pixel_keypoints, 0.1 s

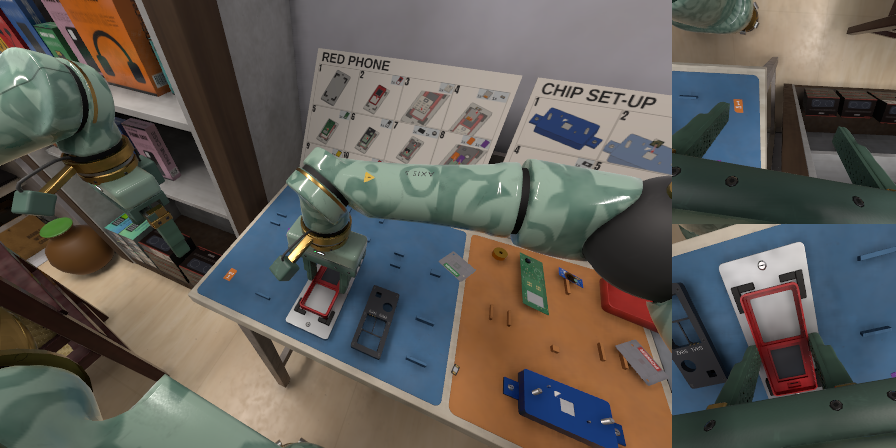R -14 97 476, -1 68 73, -91 -31 28, 51. L -286 11 432, 0 68 73, -83 -41 38, 110. Base. Head 24 48. Camera 447, 0 -67 -74

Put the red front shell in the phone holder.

R490515505508591506475570503 L276417501 B500500500
